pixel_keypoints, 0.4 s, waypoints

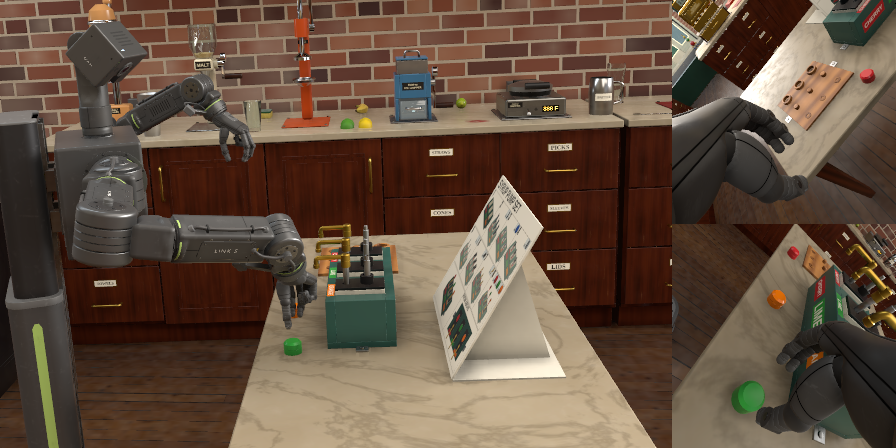R -81 172 1663, 4 97 25, 20 -26 95, 47, tips 12 9 104, 20 69 105, 5 69 106, -8 34 55, -18 33 50. L -254 -171 2296, 5 97 25, -96 -2 27, 33, tips 12 -17 105, 20 -62 105, 5 -62 105, -8 -34 55, -18 -33 50. Base. Camera 1448, -5 -97 -25

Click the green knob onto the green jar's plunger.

R453587509452687510461669506t500500500i500500500m500499500r500500500l500500499 L396329500392399500409399500t500500500r500500499l501500499 B500500500
